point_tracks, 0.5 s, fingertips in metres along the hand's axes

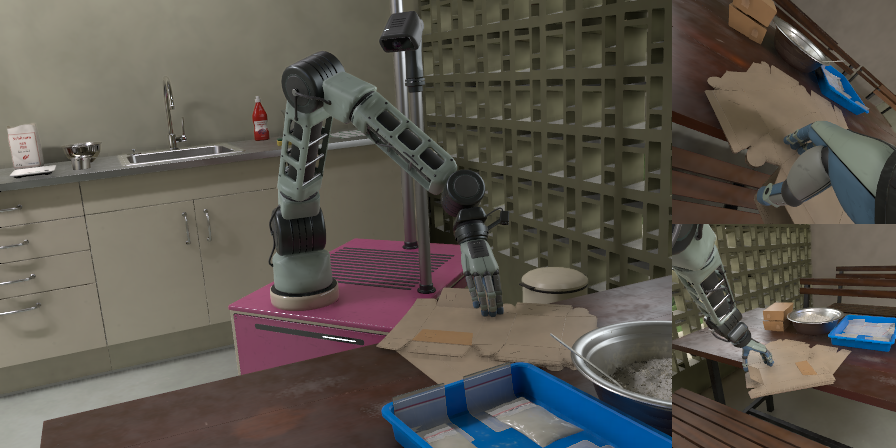R 299 146 1291, 15 94 30, 4 30 -95, 67, tips 16 11 106, 18 89 104, 4 91 104, -10 90 102, -24 87 86. Camera 478, -8 -97 -22
0: (483.8, 240.6, 1.255)
1: (483.4, 289.4, 1.332)
2: (495.0, 307.5, 1.249)
3 thumb: (0.016, 0.011, 0.106)
4 index: (0.018, 0.089, 0.104)
5 middle: (0.004, 0.091, 0.104)
6 ring: (-0.010, 0.090, 0.102)
7 little: (-0.024, 0.087, 0.086)

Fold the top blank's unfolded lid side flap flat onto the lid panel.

0: (486.1, 242.9, 1.235)
1: (483.7, 285.7, 1.324)
2: (494.7, 308.1, 1.252)
3 thumb: (0.018, 0.017, 0.106)
4 index: (0.018, 0.090, 0.105)
5 middle: (0.003, 0.090, 0.105)
7 little: (-0.024, 0.088, 0.085)
